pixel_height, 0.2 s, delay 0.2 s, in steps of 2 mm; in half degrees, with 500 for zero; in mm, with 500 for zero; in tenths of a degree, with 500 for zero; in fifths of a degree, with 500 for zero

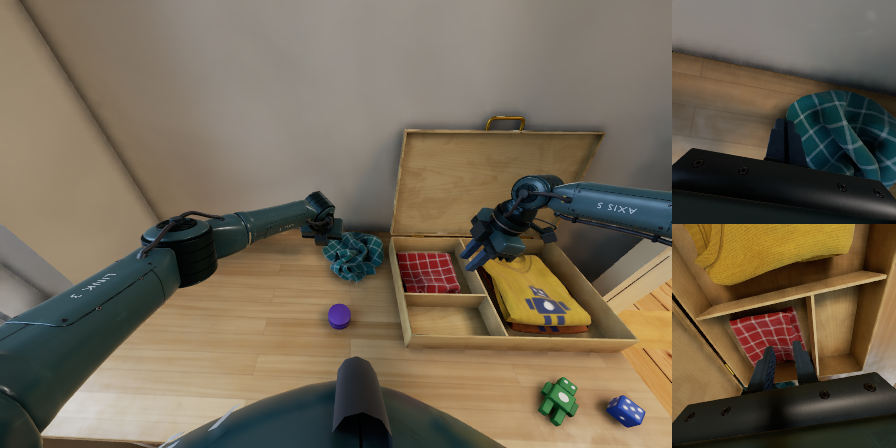R 315 460 382, -22 97 5, -2 5 -100, 25. L -35 559 541, 3 93 38, 100 0 -8, 2. Base. Head 4 42. Camera 1319, 0 67 74, 100 0 0

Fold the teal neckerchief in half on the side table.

R468259430 L323231402500500500503 B500500500 E500500
